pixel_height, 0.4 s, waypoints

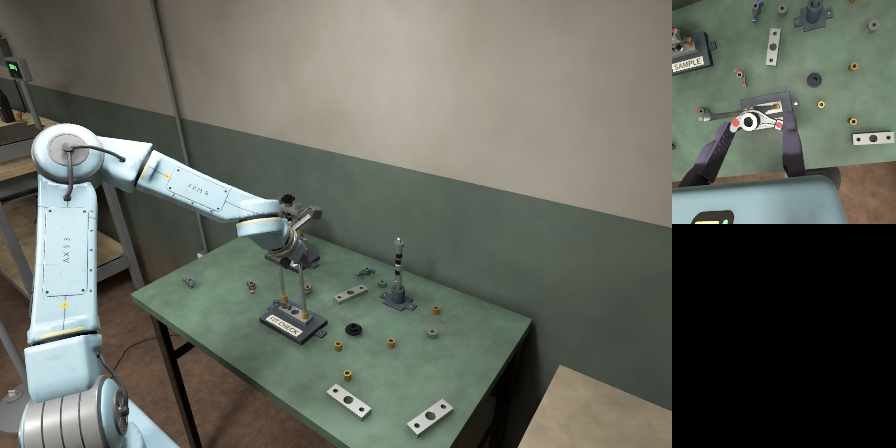R -97 545 851, 36 81 45, 78 0 -63, 58. Base. Camera 767, -2 47 88, 100 5 0

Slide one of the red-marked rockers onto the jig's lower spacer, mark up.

R305259222500501500491 B500500500
